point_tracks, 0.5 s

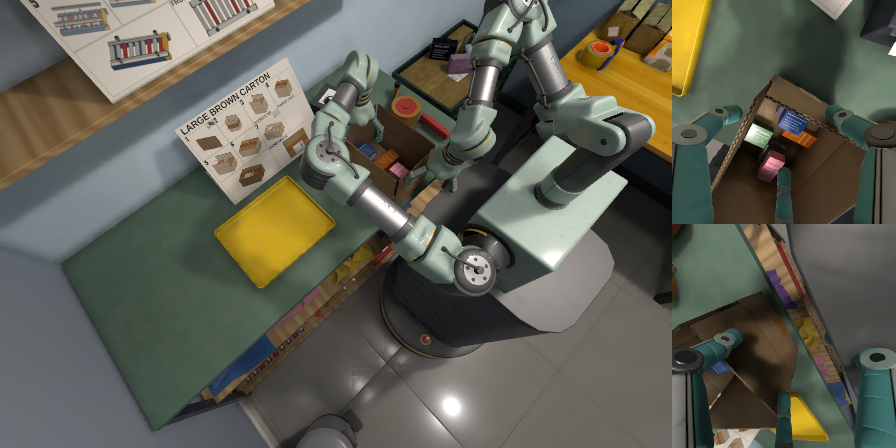R 270 -135 915, -11 23 97, -29 92 -25, 103, tips 0 -60 147, 51 29 147, -52 30 146. L 68 -275 979, 4 41 91, -23 -89 40, 103, tips 0 60 147, 52 -30 147, -52 -30 146. Base. Camera 1782, -5 -40 -91
0: (446.6, 159.1, 0.799)
1: (432.2, 158.4, 0.930)
2: (423.0, 195.6, 0.899)
3: (0.000, -0.060, 0.147)
4: (0.051, 0.029, 0.147)
5: (-0.052, 0.030, 0.146)
10: (357.7, 106.0, 0.869)
11: (351.9, 119.8, 1.004)
12: (362.1, 150.4, 0.954)
13: (0.000, 0.060, 0.147)
14: (0.052, -0.030, 0.147)
15: (-0.052, -0.030, 0.146)
base: (0.000, 0.000, 0.000)

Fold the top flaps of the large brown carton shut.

0: (441.1, 155.2, 0.806)
1: (427.6, 155.0, 0.937)
2: (418.2, 191.9, 0.906)
4: (0.052, 0.030, 0.147)
10: (362.2, 109.0, 0.865)
11: (355.8, 122.4, 0.999)
12: (366.3, 153.3, 0.950)
